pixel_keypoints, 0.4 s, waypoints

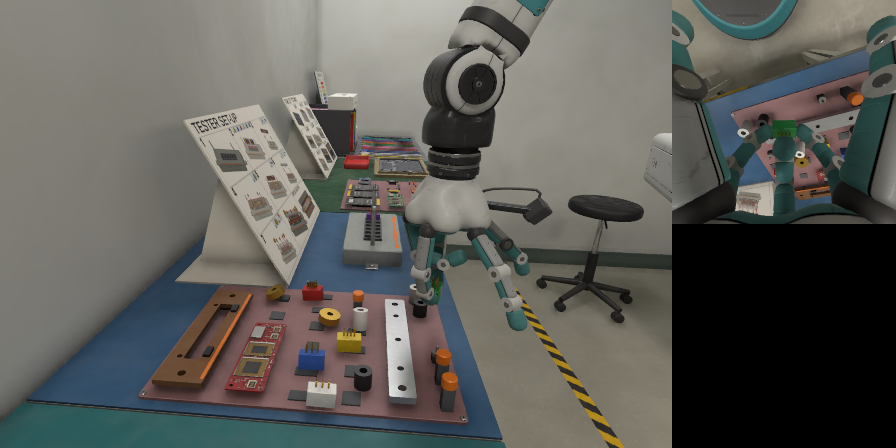R 134 82 549, -2 94 33, -98 6 -21, 92, tips 0 -119 127, 110 -36 130, 13 18 147, 13 -17 93, -21 -7 146. Camera 322, 2 -95 -32

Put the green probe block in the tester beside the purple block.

R580383686609503635539494711t500500500i501500499m497498499r500500500l504502498
